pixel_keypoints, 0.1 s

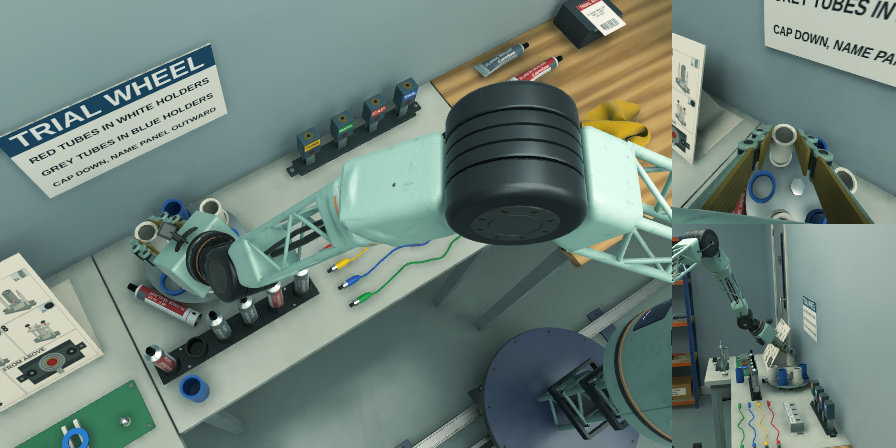R -363 22 1114, -66 -14 74, 55 -76 35, 43. Base. Camera 2099, 4 -39 -92

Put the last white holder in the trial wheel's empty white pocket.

R342532532305534529325501527 B500500500
